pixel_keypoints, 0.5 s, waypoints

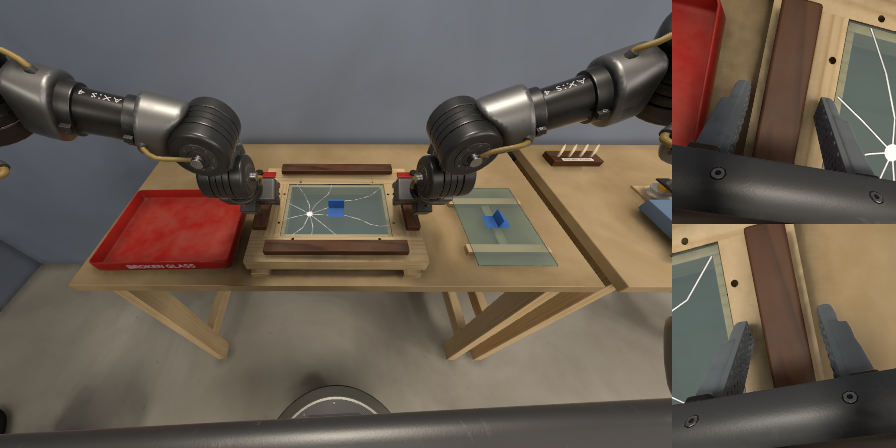R 178 -56 621, 0 11 99, 100 0 0, 52. L -176 -57 622, 0 10 100, 100 0 0, 52. Base. Head -2 50. Camera 519, 0 -64 -77

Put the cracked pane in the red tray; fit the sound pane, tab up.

R591435469556456475589456475 L408432461441453468412452470 B500500500 E500500
